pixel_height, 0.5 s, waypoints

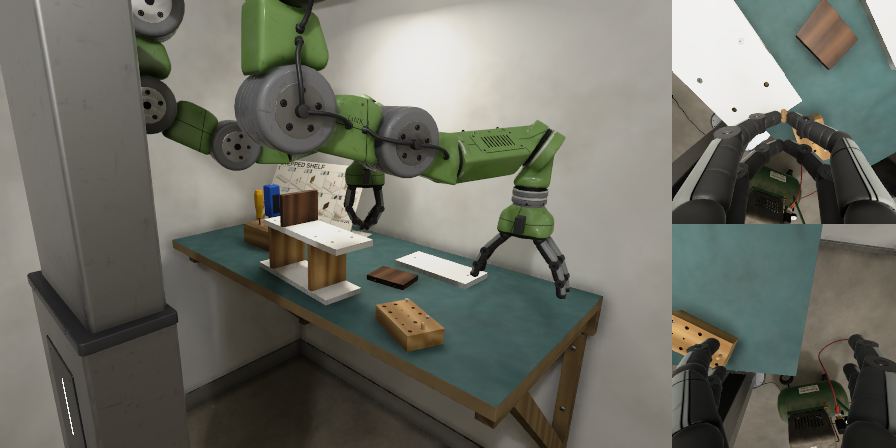R 353 332 767, 0 100 1, 79 0 -61, 126, tips 18 -79 144, 18 79 144, -18 79 143, -18 -79 144. L 69 287 1005, 0 100 0, 100 0 2, 3, tips 18 9 147, 18 -10 147, -18 -6 146, -18 6 146. Base. Camera 503, 0 28 96, 100 0 0

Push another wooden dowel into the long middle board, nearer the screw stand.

R517278171t500500500i500500500m500500500r500499500 L352220209501485500497t500492497i500511496m500508497r500492496 B500500500
